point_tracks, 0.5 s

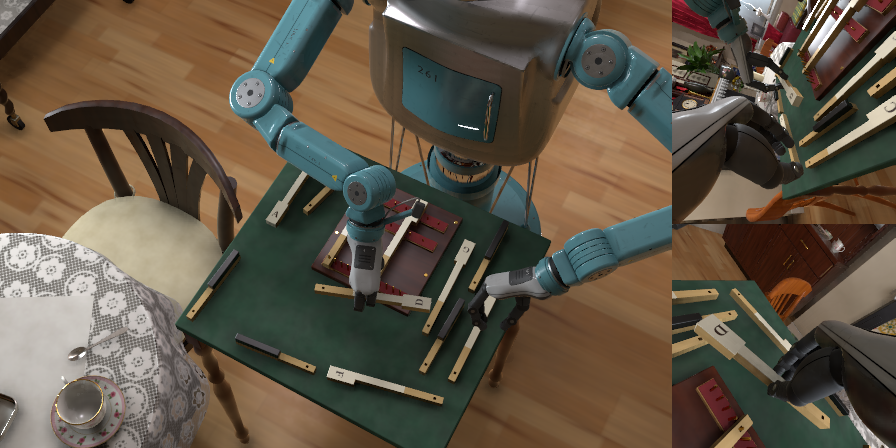R 60 127 1668, 4 48 88, -18 87 -47, 8, tips 14 35 125, 20 58 126, 4 58 126. L 273 168 1602, -15 77 63, 98 21 -2, 21, tips 15 -29 124, 21 -65 125, 4 -65 125. Base. Camera 2406, -4 -49 -87
0: (367.8, 263.9, 1.563)
1: (369.5, 286.5, 1.675)
2: (367.0, 300.5, 1.662)
3: (0.014, 0.035, 0.125)
4: (0.020, 0.058, 0.126)
5: (0.004, 0.058, 0.126)
10: (512.3, 269.2, 1.527)
11: (505.2, 322.9, 1.602)
12: (481.7, 317.8, 1.602)
13: (0.015, -0.029, 0.124)
14: (0.021, -0.065, 0.125)
15: (0.004, -0.065, 0.125)
base: (0.000, 0.000, 0.000)

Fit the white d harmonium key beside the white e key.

0: (397.4, 228.2, 1.594)
1: (393.1, 255.3, 1.704)
2: (399.9, 263.1, 1.695)
3: (0.015, 0.050, 0.120)
4: (0.020, 0.048, 0.123)
5: (0.004, 0.054, 0.125)
10: (512.2, 269.1, 1.527)
11: (505.3, 322.8, 1.602)
12: (481.6, 317.7, 1.602)
13: (0.015, -0.028, 0.124)
